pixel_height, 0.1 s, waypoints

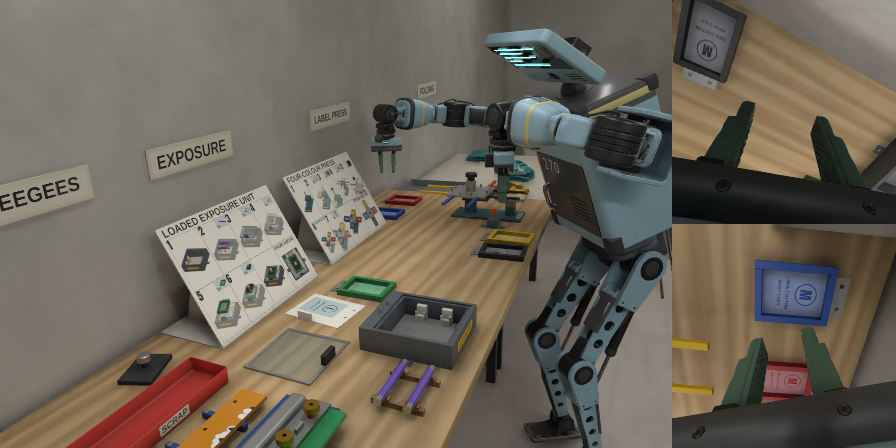R 167 428 1950, 1 100 1, -98 0 18, 32. L 417 384 1352, 0 100 0, -25 0 -97, 52. Base. Camera 609, -2 31 95, 100 6 0

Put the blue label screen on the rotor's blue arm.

R384169178501565501500 L501194225
